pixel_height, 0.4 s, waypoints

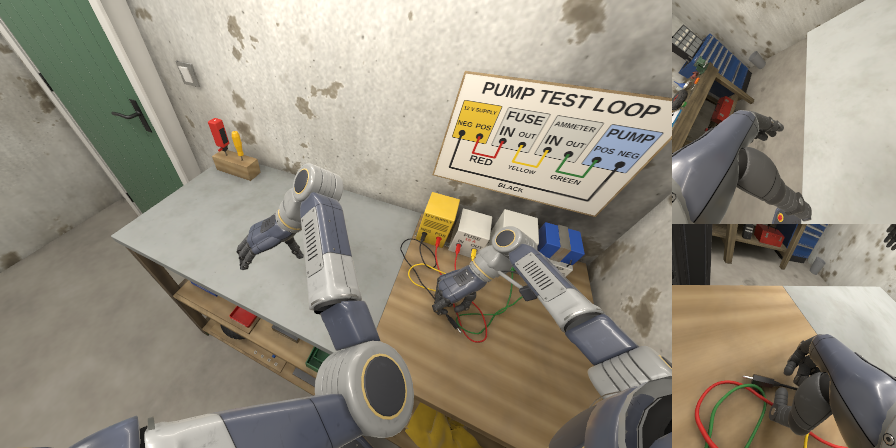R 300 667 321, 3 99 -14, -98 0 -18, 9, tips 18 30 106, 18 64 107, 6 44 74, -10 40 66, -21 39 60. L -145 491 376, 1 100 1, 100 -1 3, 96, tips 15 12 123, 21 -106 124, 4 -106 125, -13 -107 122, -28 -104 102. Base. Camera 687, 0 72 70, 100 0 0

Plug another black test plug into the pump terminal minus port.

R447317000500498500501t500499501i500500501m500500501r500500501l500500500 L273254196 B500500500
